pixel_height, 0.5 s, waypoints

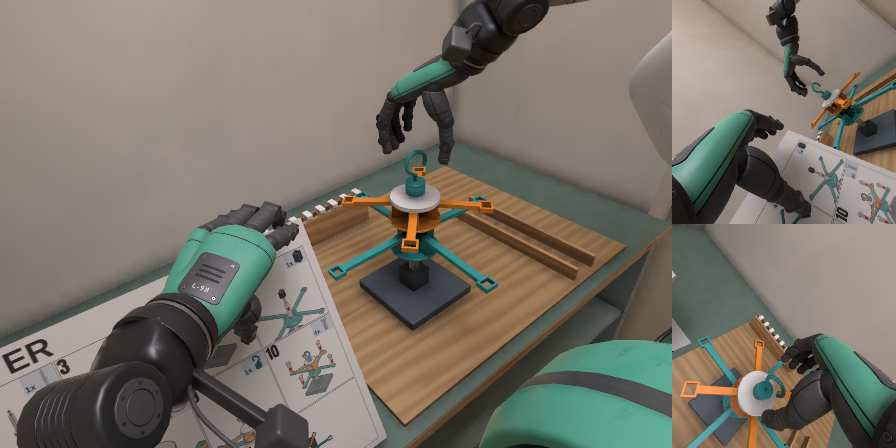R 88 277 566, 1 100 2, -82 0 58, 69, tips 15 4 125, 21 89 125, 4 87 125, -12 85 122, -27 81 109. L -99 298 334, 1 74 67, -38 62 -68, 96, tips 15 12 123, 21 -106 124, 4 -106 125, -13 -107 122, -28 -104 102. Base. Camera 565, -5 57 82, 100 9 0

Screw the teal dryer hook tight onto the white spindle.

R413177241497379499470t499514500i500485500m500486500r500489500l500495500 L266279266 B500500500
